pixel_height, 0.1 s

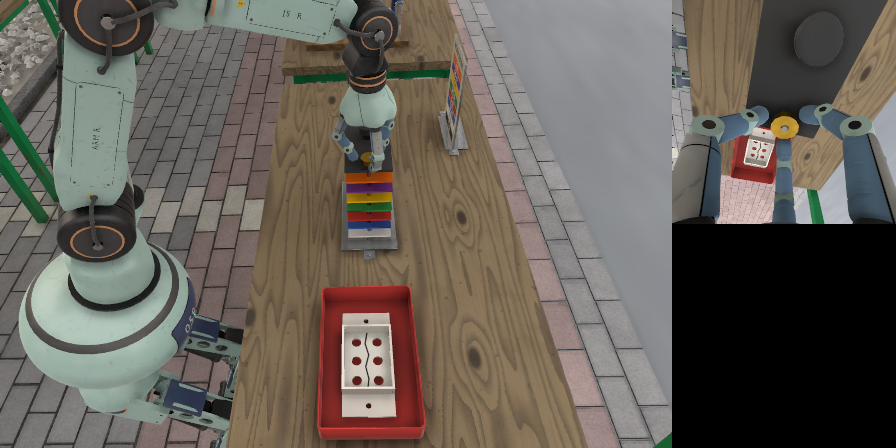R 30 580 705, 0 100 0, 97 0 -25, 38, tips 0 -27 146, 23 13 147, -23 13 147. Base. Camera 823, -4 73 68, 100 5 0

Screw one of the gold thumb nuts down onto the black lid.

R367155243500444500500t500500500i500500500m500500500 B500500500
